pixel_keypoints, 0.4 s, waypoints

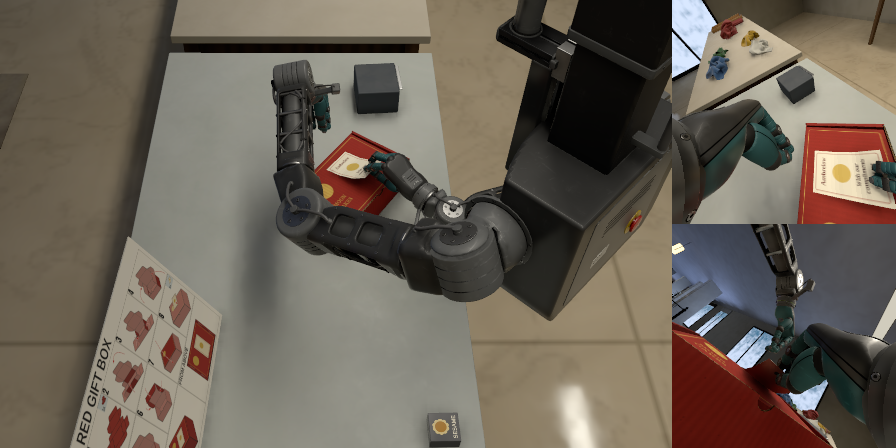R 82 -127 1790, -58 -22 78, -40 -76 -51, 0, tips 15 40 123, 23 51 126, 5 51 123, -10 43 56. L -26 -228 1800, 20 72 66, -8 68 -73, 0, tips 14 -39 124, 21 -48 125, 4 -49 125, -13 -51 122. Base. Camera 1416, 1 -64 -77

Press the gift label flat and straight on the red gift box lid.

R568430500t501510496i498494498m500494496r500500500 L489314508500381508500374508t501496499i500498500m500499500r500500499 B500500500
